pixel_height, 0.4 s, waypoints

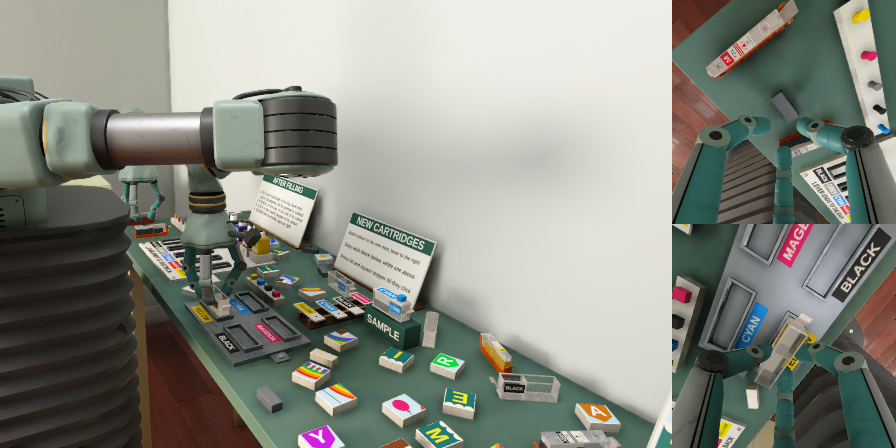R -198 347 785, 4 100 0, -83 3 -56, 25, tips 0 -22 146, 17 11 145, -16 11 145. L -507 342 1264, 5 100 -8, 83 0 56, 32, tips 0 24 146, 21 -12 146, -21 -12 146. Base. Camera 390, 1 26 97, 100 -5 0

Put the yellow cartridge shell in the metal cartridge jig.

R212295038500500500485t500506498i494495497m506496497 L140214048500500500501t500500500i500500500m500500500 B500500500
